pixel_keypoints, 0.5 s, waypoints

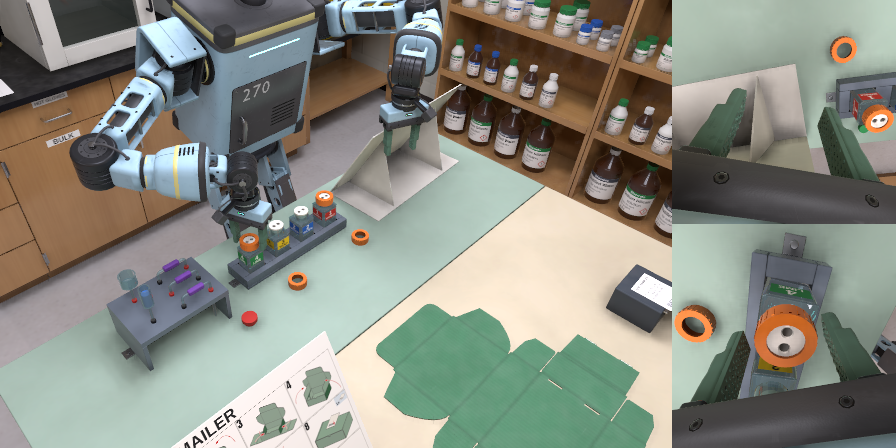R -212 42 1377, -2 76 65, -93 -26 28, 62. L 164 -197 1432, -2 76 65, -92 25 -31, 62. Base. Camera 1044, 2 -76 -65

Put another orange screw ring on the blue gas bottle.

R409457491428522491399508491 L571318506553387504580374508 B500500500
